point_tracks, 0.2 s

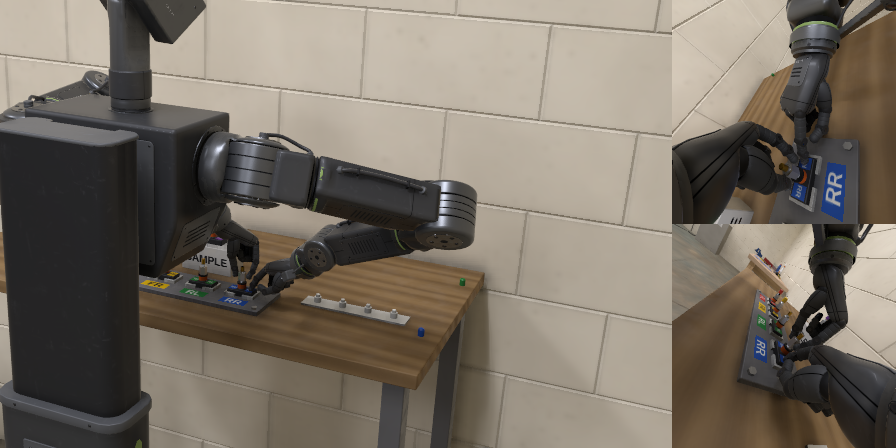R -126 153 1716, -21 86 46, -66 -47 59, 0, tips 28 65 79, 24 93 102, 5 34 54, -8 32 49, -19 31 46. L -189 98 1739, -5 95 32, -89 10 -44, 1, tips 2 -30 105, 25 -49 105, 6 -38 58, -9 -35 52, -18 -34 48. Base. Camera 1567, 5 -95 -31
0: (282.6, 248.3, 1.661)
1: (274.7, 302.4, 1.710)
2: (268.5, 297.2, 1.722)
3: (0.028, 0.065, 0.079)
4: (0.024, 0.093, 0.102)
5: (0.005, 0.034, 0.054)
6: (-0.008, 0.032, 0.049)
7: (-0.019, 0.031, 0.046)
10: (242.3, 215.0, 1.701)
11: (236.4, 272.2, 1.734)
12: (246.1, 271.0, 1.743)
13: (0.002, -0.030, 0.105)
14: (0.025, -0.049, 0.105)
15: (0.006, -0.038, 0.058)
16: (-0.009, -0.035, 0.052)
17: (-0.018, -0.034, 0.048)
base: (0.000, 0.000, 0.000)

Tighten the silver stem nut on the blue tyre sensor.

0: (282.1, 249.4, 1.663)
1: (275.0, 303.8, 1.711)
2: (268.7, 298.7, 1.723)
4: (0.024, 0.089, 0.103)
5: (0.005, 0.033, 0.055)
6: (-0.008, 0.032, 0.050)
7: (-0.018, 0.031, 0.046)
10: (242.3, 215.0, 1.701)
11: (234.4, 272.5, 1.733)
12: (247.9, 270.7, 1.745)
13: (0.010, -0.024, 0.105)
14: (0.017, -0.055, 0.105)
16: (-0.009, -0.035, 0.051)
17: (-0.018, -0.034, 0.047)
